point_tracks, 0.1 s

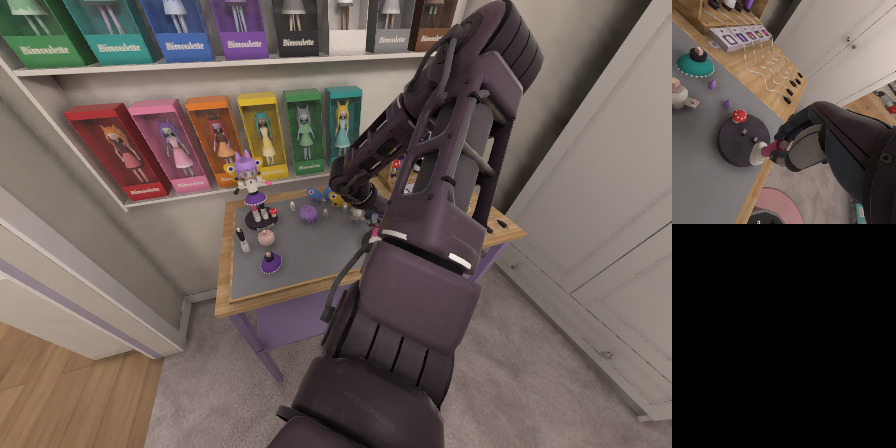R 110 5 606, 1 74 68, 96 -20 21, 11, tips 13 27 104, 20 52 105, 6 51 105, -9 36 47, -18 35 43. Base. Head -68 43. Camera 1349, 0 -73 -69
0: (381.5, 187.2, 0.525)
1: (370.2, 225.9, 0.603)
2: (380.8, 223.6, 0.609)
3: (0.013, 0.027, 0.104)
4: (0.020, 0.052, 0.105)
5: (0.006, 0.051, 0.105)
6: (-0.009, 0.036, 0.047)
7: (-0.018, 0.035, 0.043)
base: (0.000, 0.000, 0.000)
head: (-1.184, 0.756)

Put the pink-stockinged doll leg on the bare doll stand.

0: (395.3, 187.2, 0.520)
1: (383.6, 225.1, 0.601)
2: (390.8, 224.5, 0.603)
3: (0.014, 0.041, 0.100)
4: (0.019, 0.046, 0.103)
5: (0.004, 0.044, 0.102)
7: (-0.018, 0.034, 0.043)
